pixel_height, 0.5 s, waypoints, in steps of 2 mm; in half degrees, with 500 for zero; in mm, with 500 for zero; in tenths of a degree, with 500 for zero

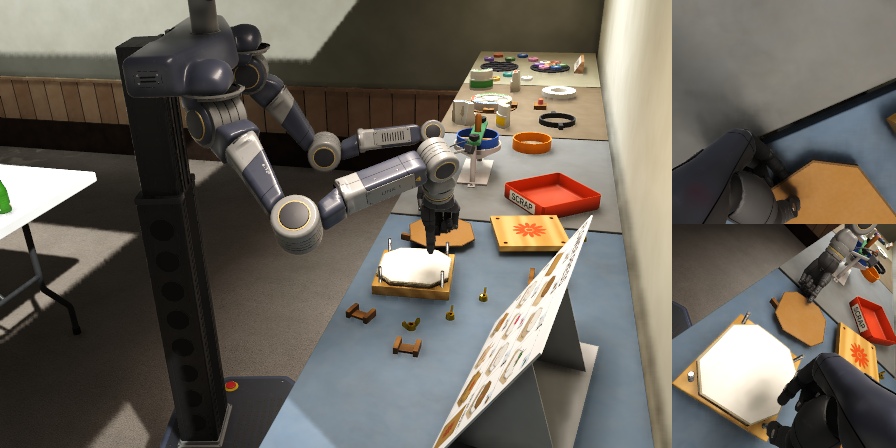R 177 682 1285, -5 98 -19, 23 20 95, 10, tips 15 29 124, 16 64 126, 6 43 74, -10 40 66, -22 39 60. L 244 784 1631, -5 53 -85, -3 -85 -53, 6, tips 15 -31 124, 16 -62 125, 7 -43 75, -10 -40 66, -22 -39 60. Base. Camera 1658, -2 44 90, 100 5 0

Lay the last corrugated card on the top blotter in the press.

R431244488501500499501t500499501i500500500m500500499r500500499l500500500 L438215440489501501494t500496500i500505500m500500500r500500500l500500499 B500500500
